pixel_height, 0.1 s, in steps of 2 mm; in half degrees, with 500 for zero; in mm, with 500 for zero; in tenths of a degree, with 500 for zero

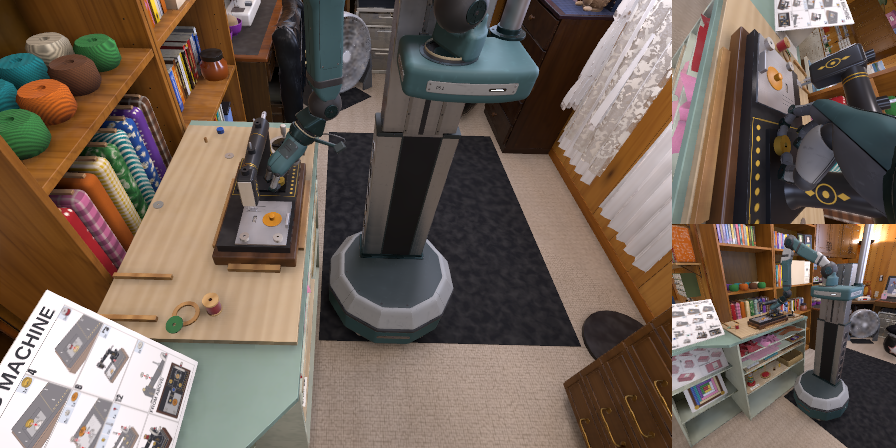R -135 650 713, -27 94 23, -66 -1 -75, 6, tips 6 33 107, 27 62 109, 6 45 70. Base. Camera 1606, 2 75 66, 100 -2 0

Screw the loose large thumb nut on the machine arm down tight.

R277181478500500500494t511506496i494492495m500500500 B500500500
